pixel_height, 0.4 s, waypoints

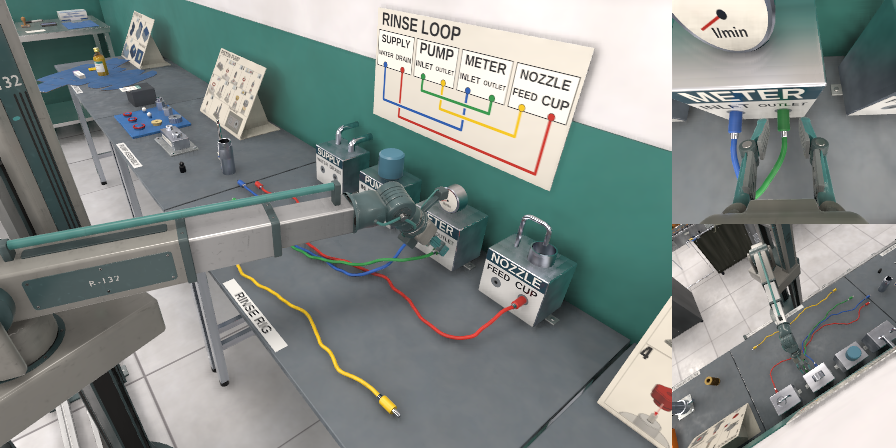R 242 647 857, 53 75 38, 59 -1 -81, 38. Base. Camera 726, 0 56 83, 100 0 0

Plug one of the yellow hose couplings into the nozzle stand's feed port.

R421250117501529500501 B500500500
